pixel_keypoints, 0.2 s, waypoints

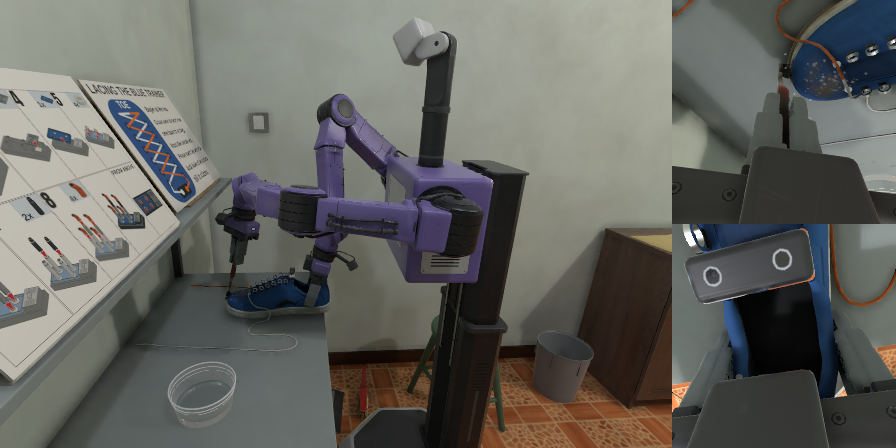R -75 207 1043, -31 91 28, -4 -31 95, 73. L -285 101 1025, -21 95 22, 79 30 -53, 9. Base. Camera 567, 2 -95 -31

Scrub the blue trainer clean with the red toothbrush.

R486552503473616509474595500 L413490519409551517406546517 B500500500
